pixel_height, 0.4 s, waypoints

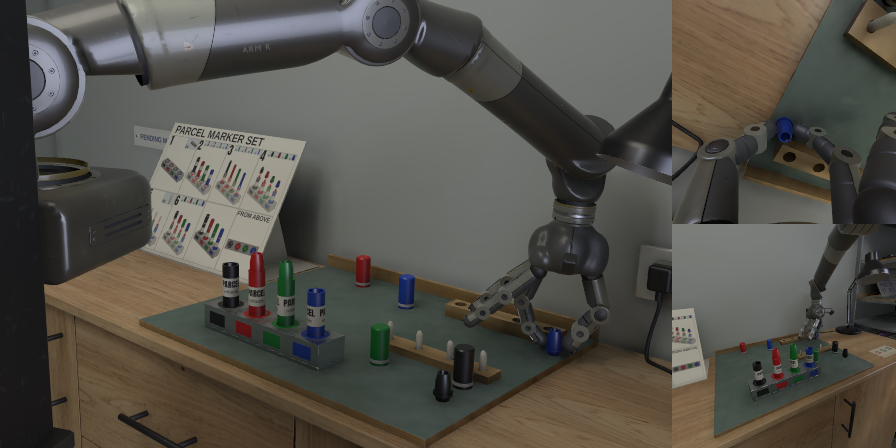R 337 437 1159, -5 100 2, -95 -5 31, 21, tips 0 -23 176, 30 125 157, 0 21 178, -30 125 157. Base. Camera 480, 0 23 97, 100 -2 0

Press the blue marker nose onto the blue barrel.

R555334043500500500479t500522490i500496502m500468484r500495504 B500500500
